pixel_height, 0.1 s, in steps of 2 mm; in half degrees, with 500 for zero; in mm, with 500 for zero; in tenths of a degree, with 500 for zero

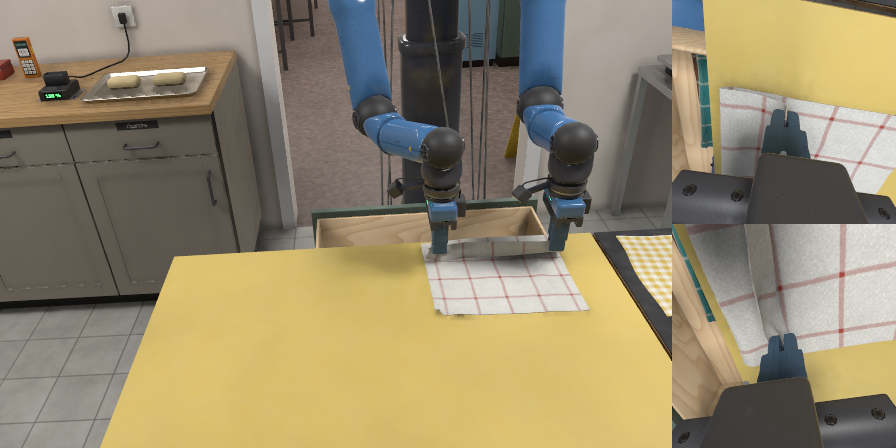R 158 709 999, 0 100 4, -1 4 -100, 3. L 386 707 983, 0 100 5, -3 5 -100, 2. Base. Camera 1547, -4 54 84, 100 7 0

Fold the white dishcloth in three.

R439251415505500500502 L556250415505500500498 B500500500
